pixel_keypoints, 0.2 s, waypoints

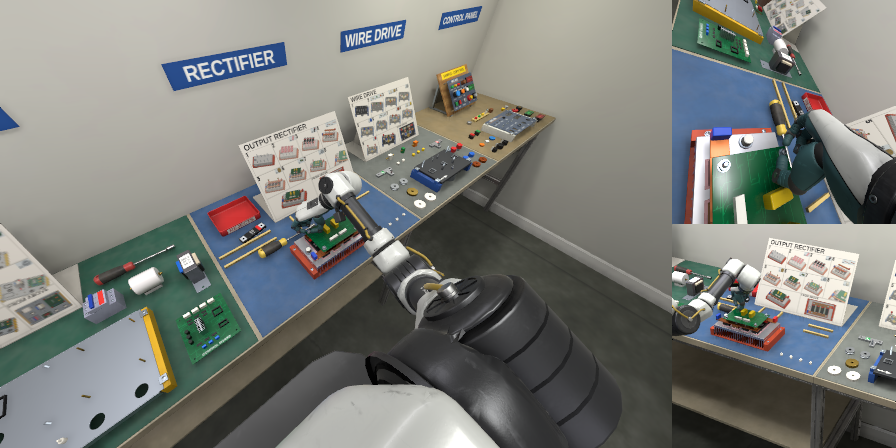R -92 29 803, -8 67 74, -100 -3 -8, 7, tips 17 30 106, 19 61 109, 6 44 68, -10 41 60, -22 40 55. Base. Head -39 48. Camera 698, 0 -67 -75

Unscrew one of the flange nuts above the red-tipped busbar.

R471472499477513498467508505t500496500i500500500m500500500r500500500l501500500 B500500500
